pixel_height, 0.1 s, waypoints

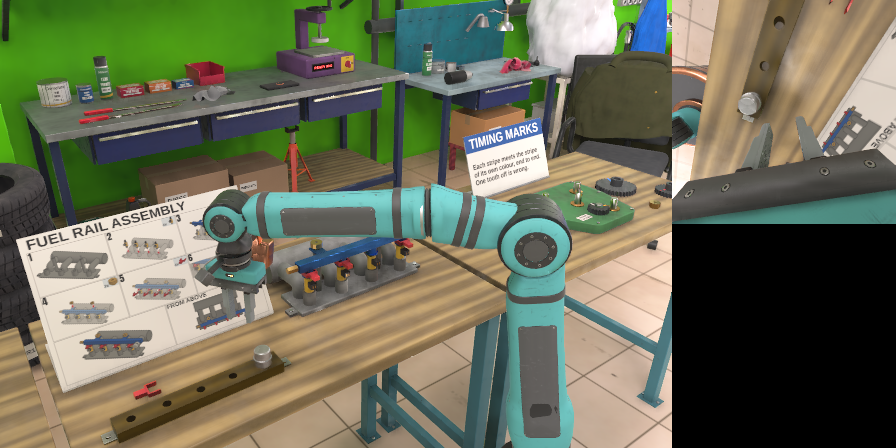R -208 701 1015, 0 100 0, -94 0 33, 33. Base. Camera 816, -1 44 90, 100 2 0

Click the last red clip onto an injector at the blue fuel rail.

R200331105499527500500 B500500500
